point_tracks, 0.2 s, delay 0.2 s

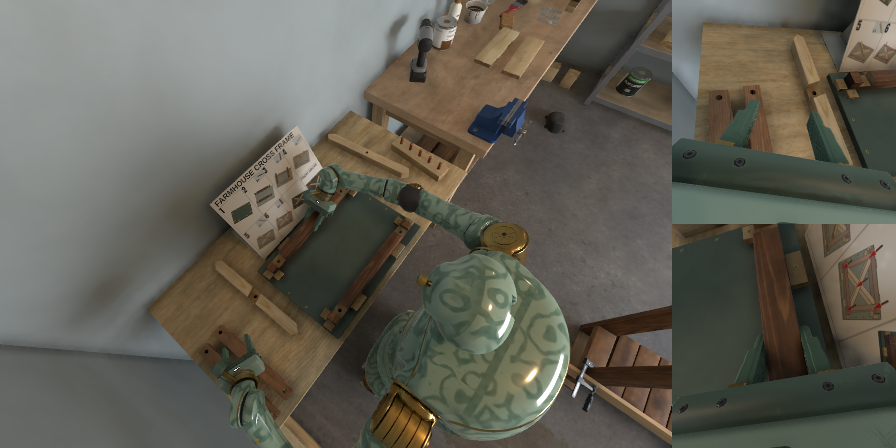R -98 2 1147, -40 82 41, -78 -54 31, 38. L -288 353 867, -40 -35 85, 84 -50 19, 60. Base. Camera 1912, -5 -45 -89
0: (321.5, 196.6, 1.098)
1: (315.3, 227.5, 1.138)
2: (303.9, 219.5, 1.156)
10: (241.4, 377.4, 0.766)
11: (248.1, 336.9, 0.875)
12: (223.1, 352.9, 0.859)
base: (0.000, 0.000, 0.000)

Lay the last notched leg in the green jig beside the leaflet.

0: (322.5, 197.7, 1.111)
1: (314.8, 227.7, 1.149)
2: (305.5, 221.1, 1.164)
10: (241.5, 377.5, 0.765)
11: (248.1, 337.0, 0.875)
12: (223.2, 353.0, 0.859)
